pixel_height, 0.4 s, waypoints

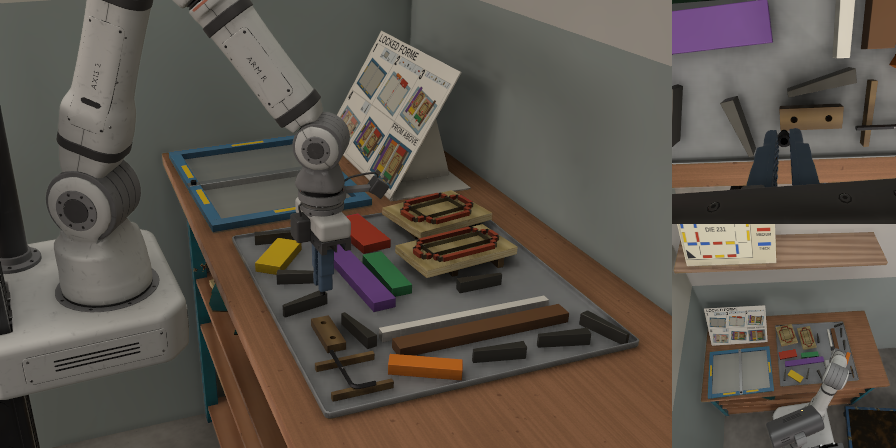R -24 606 1069, 0 100 0, 37 0 -93, 10. Base. Camera 692, 0 43 90, 100 1 0

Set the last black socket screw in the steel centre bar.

R324230098500454500490
